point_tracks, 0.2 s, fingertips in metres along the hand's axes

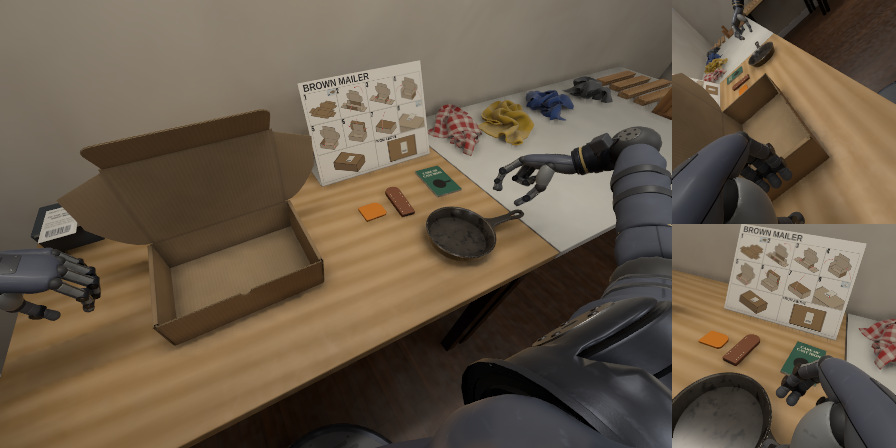R 423 -74 698, -44 74 51, -46 -67 58, 44, tips 15 19 124, 23 78 125, 6 78 125, -10 40 65, -21 39 59. L -431 137 464, 0 67 74, -92 29 -26, 33, tips 14 -23 124, 20 -71 125, 4 -71 125, -13 -72 122, -28 -74 109. Base. Head -26 48. Camera 1380, 0 -67 -74
0: (549.0, 149.7, 0.637)
1: (519.7, 200.9, 0.679)
2: (498.3, 184.9, 0.717)
3 thumb: (0.015, 0.019, 0.124)
4 index: (0.023, 0.078, 0.125)
5 middle: (0.006, 0.078, 0.125)
6 ring: (-0.010, 0.040, 0.065)
7 little: (-0.021, 0.039, 0.059)
10: (5.0, 266.7, 0.375)
11: (48.9, 314.1, 0.457)
12: (87.4, 301.8, 0.471)
13 thumb: (0.014, -0.023, 0.124)
14 index: (0.020, -0.071, 0.125)
15 middle: (0.004, -0.071, 0.125)
16 ring: (-0.013, -0.072, 0.122)
17 little: (-0.028, -0.074, 0.109)
base: (0.000, 0.000, 0.000)
head: (-0.455, 0.838)

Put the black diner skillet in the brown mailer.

0: (546.2, 158.1, 0.656)
1: (519.0, 208.4, 0.695)
2: (496.0, 190.7, 0.738)
3 thumb: (0.015, 0.014, 0.124)
4 index: (0.024, 0.081, 0.125)
5 middle: (0.006, 0.080, 0.126)
6 ring: (-0.010, 0.040, 0.066)
7 little: (-0.021, 0.039, 0.060)
10: (4.9, 266.8, 0.375)
11: (48.7, 314.2, 0.457)
12: (87.3, 301.8, 0.471)
13 thumb: (0.015, -0.023, 0.125)
